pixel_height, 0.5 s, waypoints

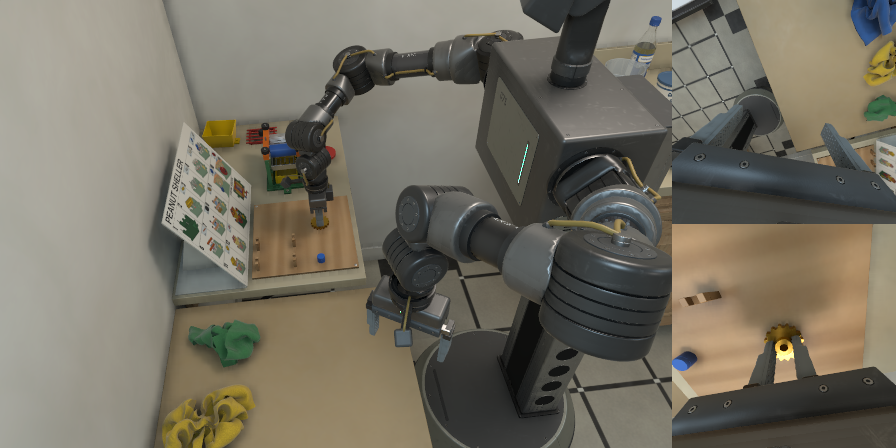R -106 1037 1080, 0 100 0, -9 0 100, 23. L 78 746 475, -1 100 0, -89 0 45, 110. Base. Camera 1059, -4 70 71, 100 6 0

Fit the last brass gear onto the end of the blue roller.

R323202057487494516477 B500500500
